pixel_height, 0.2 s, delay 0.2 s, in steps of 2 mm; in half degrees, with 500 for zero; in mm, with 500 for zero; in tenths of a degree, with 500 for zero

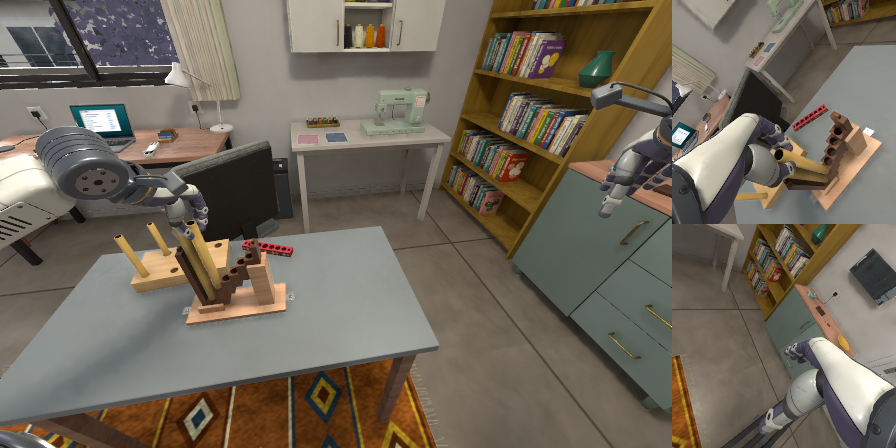R 496 239 384, 0 100 0, 69 0 72, 96, tips 15 -12 123, 21 106 124, 4 106 125, -13 107 122, -28 104 102. L -300 329 403, -4 100 2, -15 1 -99, 12, tips 15 -32 124, 23 -59 125, 7 -60 125, -10 -43 56, -22 -41 51. Base. Camera 1360, 0 61 79, 100 0 0

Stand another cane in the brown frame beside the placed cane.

L193230513500500500488t500495499i500502500m499504499r500500500l500500500 B500500500
